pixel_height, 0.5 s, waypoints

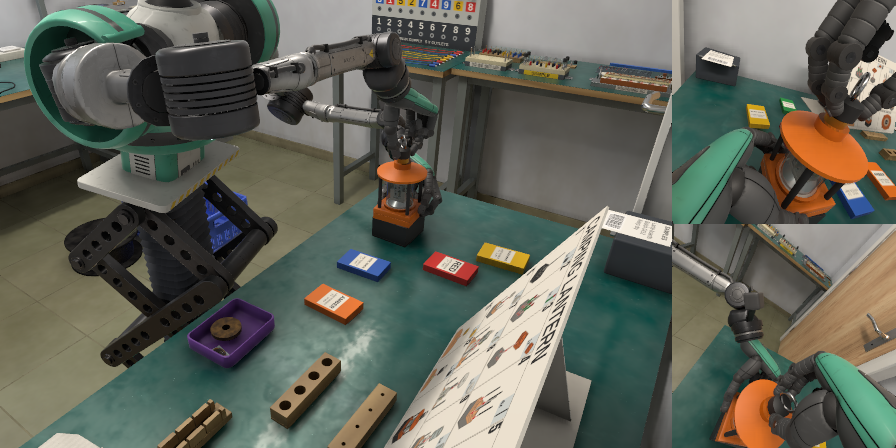R 119 379 893, -1 100 0, 71 1 70, 19, tips 15 30 124, 24 63 125, 5 64 125, -10 40 62, -21 39 56. L 127 502 907, -42 55 -72, -86 0 51, 70, tips 15 -5 125, 24 -90 126, 6 -91 125, -10 -43 56, -22 -42 51. Base. Camera 561, 0 52 86, 100 1 0

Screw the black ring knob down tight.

R402147184500615500485t503525491i498488496m500485494r500500496l500501497 L401203059500500500485t499475498i499512501m500512499r500501500l501501501 B500500500
